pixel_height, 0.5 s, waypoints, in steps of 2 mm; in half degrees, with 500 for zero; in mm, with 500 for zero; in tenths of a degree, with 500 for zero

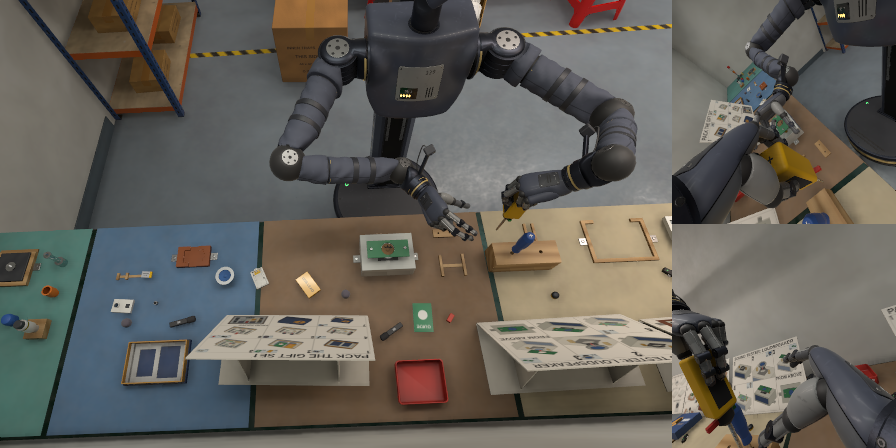R 321 921 440, 90 34 -29, -14 -40 -91, 96, tips 15 -12 123, 24 105 124, 6 106 125, -9 41 66, -21 39 60. L 436 861 465, 0 100 0, 100 0 -9, 36, tips 14 -20 124, 24 -70 125, 7 -71 126, -10 -43 56, -22 -42 51. Base. Camera 1961, -2 91 42, 100 3 0

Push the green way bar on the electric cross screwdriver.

R467218520t500500500i500500500m499500500r500500500l500500500 L500210553500506500485t505464487i498518494m499518494r500500500l500500500 B500500500
